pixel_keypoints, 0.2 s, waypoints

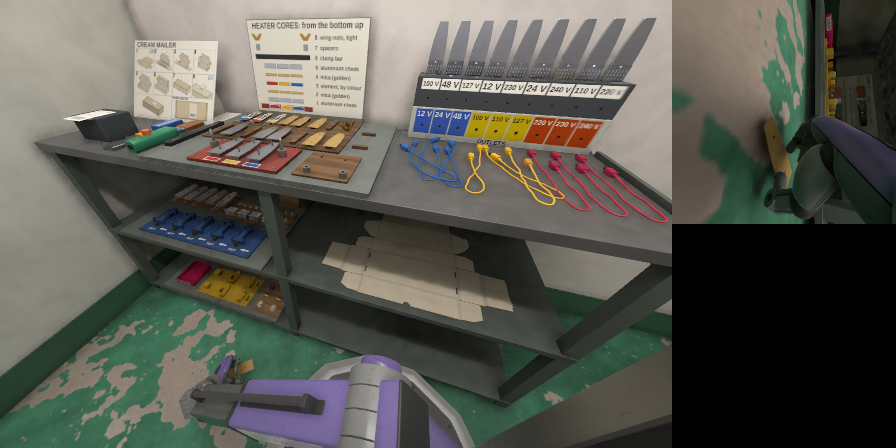R -389 595 959, 58 43 69, -43 -56 71, 13, tips 17 25 104, 17 71 105, 6 35 81, -8 30 74, -18 31 66. Base. Camera 1076, 0 -78 -62

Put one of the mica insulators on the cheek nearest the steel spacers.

R376714496404718500404710491t500501500i500498499m500500501r500500500l500500501 B500500500
